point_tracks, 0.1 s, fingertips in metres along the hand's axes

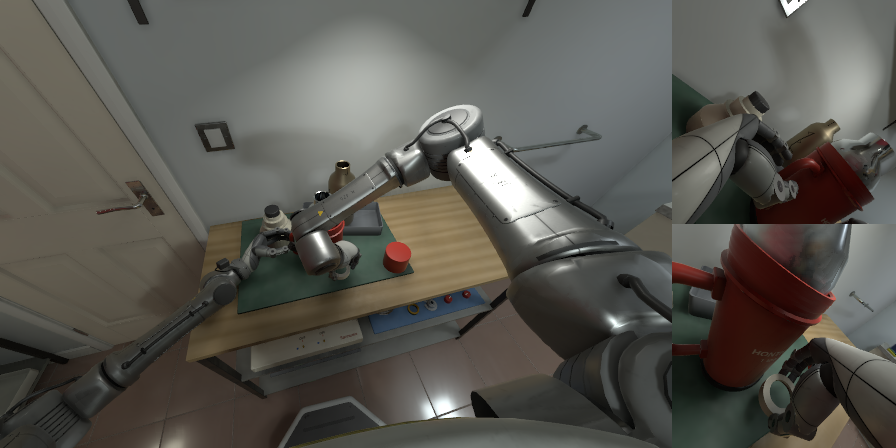R 14 137 689, 0 70 72, 60 -58 56, 52, tips 13 17 134, 25 85 135, 7 85 135, -11 79 131. L -142 51 694, 98 -14 14, 20 70 -68, 30, tips 15 -28 134, 25 -73 135, 7 -74 135, -11 -74 131. Base. Head -11 46. Camera 1499, 0 -70 -72
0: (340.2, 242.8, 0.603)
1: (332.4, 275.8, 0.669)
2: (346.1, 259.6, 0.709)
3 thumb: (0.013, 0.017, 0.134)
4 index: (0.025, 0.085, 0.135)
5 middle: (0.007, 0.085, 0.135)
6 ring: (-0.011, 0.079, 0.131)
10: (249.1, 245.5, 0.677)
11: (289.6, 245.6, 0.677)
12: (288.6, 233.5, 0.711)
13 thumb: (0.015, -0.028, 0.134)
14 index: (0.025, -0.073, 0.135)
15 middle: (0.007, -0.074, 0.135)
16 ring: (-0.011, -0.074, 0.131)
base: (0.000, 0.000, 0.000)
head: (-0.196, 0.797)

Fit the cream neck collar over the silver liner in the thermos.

0: (340.5, 229.5, 0.565)
1: (333.9, 264.0, 0.635)
2: (345.4, 251.0, 0.667)
3 thumb: (0.014, 0.031, 0.132)
4 index: (0.024, 0.076, 0.134)
5 middle: (0.007, 0.079, 0.134)
13 thumb: (0.014, -0.027, 0.134)
14 index: (0.025, -0.074, 0.135)
15 middle: (0.007, -0.073, 0.135)
16 ring: (-0.011, -0.075, 0.131)
head: (-0.195, 0.796)
